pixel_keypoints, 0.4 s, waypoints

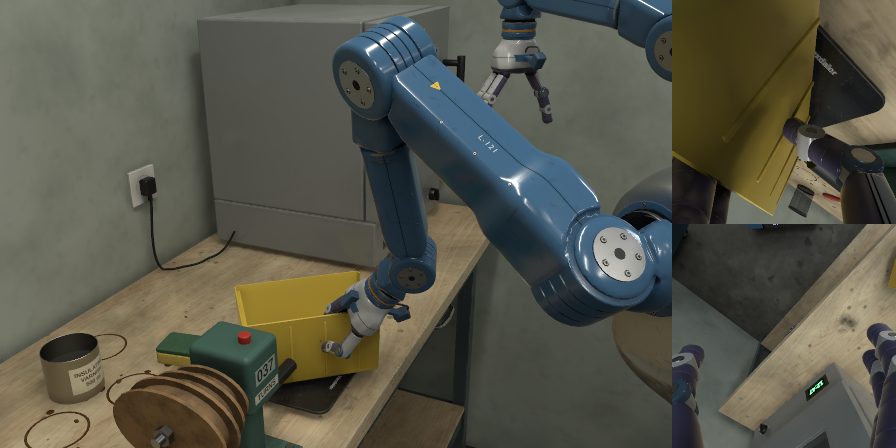R 330 -195 1234, 3 93 36, -95 14 -28, 126, tips 0 -75 146, 12 74 147, -12 74 147. L -13 199 1114, -55 61 58, 10 73 -67, 0, tips 0 7 144, 12 -9 144, -12 -8 146. Camera 701, -2 -93 -37

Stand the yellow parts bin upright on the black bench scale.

R681245501710337501642349501 L533628500492691501491675501t500473483i500504499m500532478
